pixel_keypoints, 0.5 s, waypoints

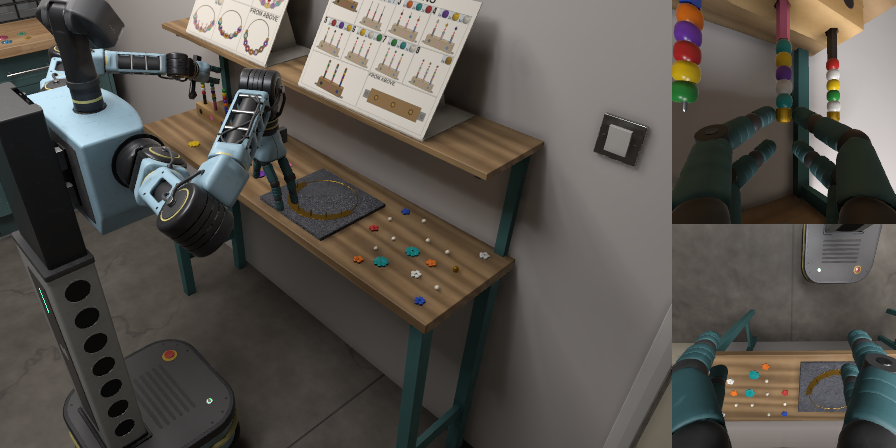R -143 -75 1191, -1 81 58, -67 -44 60, 112, tips 19 -66 131, 19 66 131, -19 66 131, -19 -66 131. L -426 -508 1960, 27 -11 96, -95 -18 24, 14, tips 18 15 131, 19 -15 131, -19 -15 131, -19 16 131. Base. Camera 1706, 1 -81 -58

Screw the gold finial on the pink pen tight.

R427368500451465500413427500m500500500r500500500 L358270500372277499379279501t501499500i500503500m500509500r500491500 B500500500
